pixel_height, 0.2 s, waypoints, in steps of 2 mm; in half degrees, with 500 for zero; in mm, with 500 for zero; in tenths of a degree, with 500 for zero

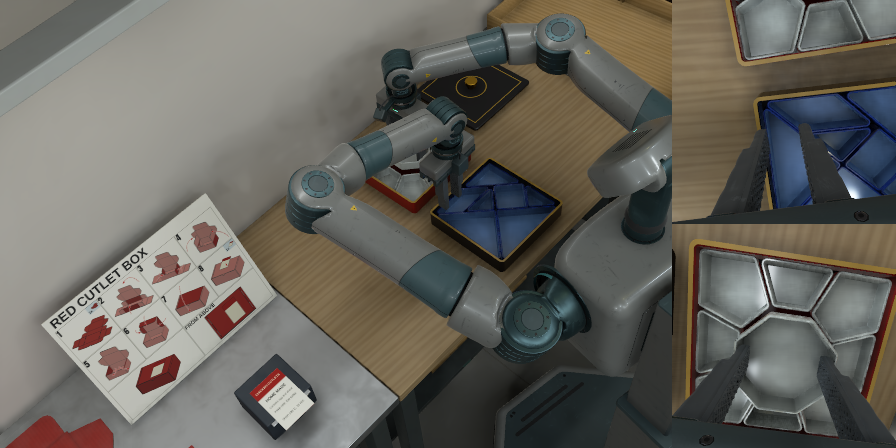R -48 1467 1281, 0 100 0, -72 0 70, 73. L 38 1443 1103, 0 100 0, 70 0 72, 33. Base. Camera 2419, -12 80 59, 99 15 0

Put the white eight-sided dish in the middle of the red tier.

R408149473500500500504 L449196488 B500500500
